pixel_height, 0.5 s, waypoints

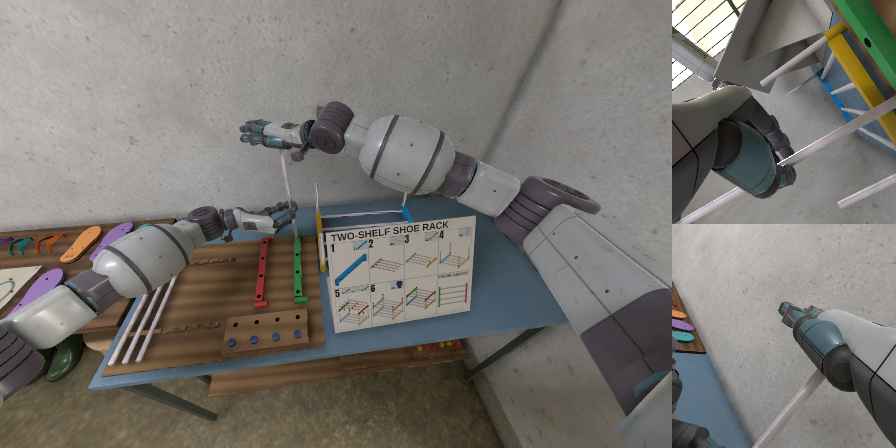R -183 339 623, -37 88 29, -70 -47 54, 35, tips 73 128 92, 37 177 119, 6 190 126. L -158 494 603, 62 -1 79, -79 0 62, 7, tips 21 -45 153, 30 -72 155, 6 -73 154. Base. Head -7 43. Camera 690, 0 69 73, 100 0 0

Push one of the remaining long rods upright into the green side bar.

R274167332500500500499t499500500i500500500m500500500 L288208189500500500493t501485495i500511496m500505498 B500500500
